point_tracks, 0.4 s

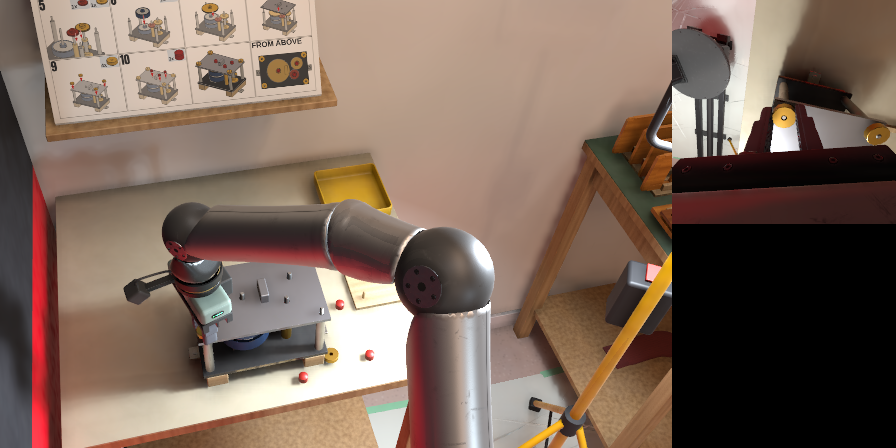R -200 159 1110, -6 67 74, -55 -65 53, 24. Base. Camera 1100, 6 -66 -74
0: (197.5, 279.4, 1.021)
1: (210.1, 337.9, 1.099)
2: (196.9, 317.0, 1.122)
base: (0.000, 0.000, 0.000)

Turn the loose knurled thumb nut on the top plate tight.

0: (197.5, 279.6, 1.021)
1: (201.2, 332.9, 1.104)
2: (207.1, 322.5, 1.116)
base: (0.000, 0.000, -0.001)
